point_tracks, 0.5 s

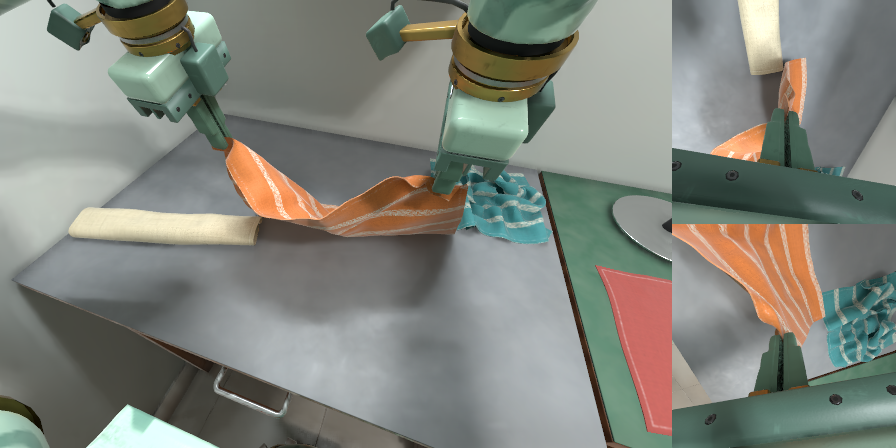R 122 -50 296, 7 48 88, 29 -85 44, 2. L -156 -117 355, 6 47 88, 31 -85 43, 2. Base. Head 18 50. Camera 1197, 0 -64 -77
0: (492.3, 74.7, 0.191)
1: (442.7, 186.3, 0.292)
2: (444.9, 170.9, 0.301)
10: (161.2, 38.3, 0.249)
11: (222.5, 129.7, 0.360)
12: (214.1, 141.5, 0.350)
base: (0.000, 0.000, 0.000)
head: (0.316, 0.872)

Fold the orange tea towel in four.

0: (537.3, -30.5, 0.149)
1: (460.7, 143.2, 0.249)
2: (462.9, 125.2, 0.259)
10: (123.4, -45.5, 0.206)
11: (206.3, 87.9, 0.316)
12: (197.4, 98.8, 0.308)
